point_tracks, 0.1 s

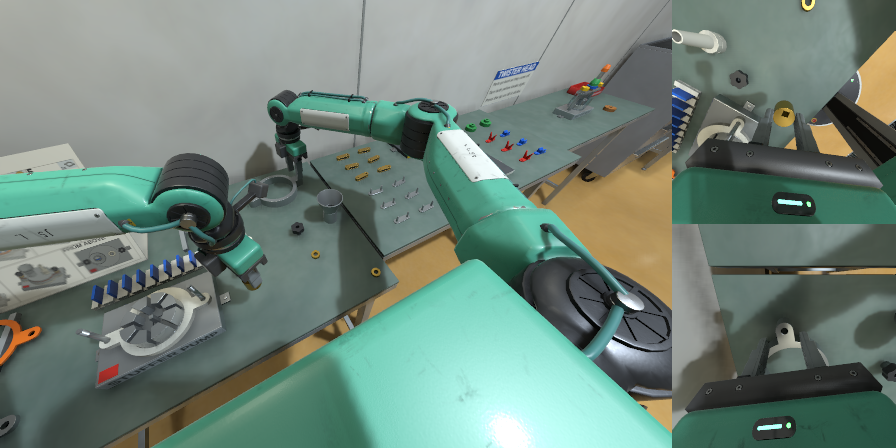R -139 -179 762, -1 63 77, 62 61 -49, 46. L -167 96 426, 1 64 77, 80 46 -39, 31. Base. Camera 525, 0 -64 -77
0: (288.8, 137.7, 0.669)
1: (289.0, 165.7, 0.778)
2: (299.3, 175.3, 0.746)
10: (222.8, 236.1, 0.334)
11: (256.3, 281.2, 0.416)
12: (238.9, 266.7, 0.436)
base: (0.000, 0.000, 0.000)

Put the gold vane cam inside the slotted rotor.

0: (288.7, 137.7, 0.669)
1: (289.0, 165.7, 0.778)
2: (299.3, 175.3, 0.746)
10: (189.4, 236.7, 0.319)
11: (224.1, 279.8, 0.405)
12: (220.5, 271.8, 0.416)
